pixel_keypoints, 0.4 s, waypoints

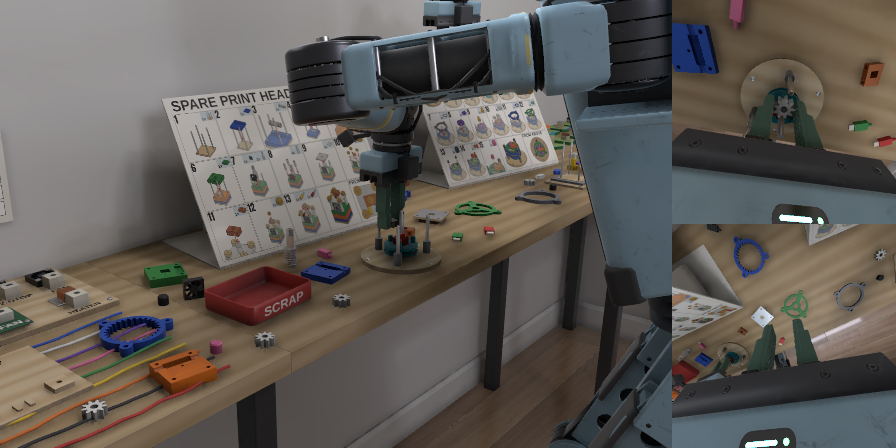R 232 -328 1466, 0 95 30, 85 -15 50, 23. L 92 -8 1219, 0 96 29, 66 -22 72, 25. Base. Camera 429, 0 -95 -30

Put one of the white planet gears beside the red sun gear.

R615167500 L554398503557500496550503510 B500500500
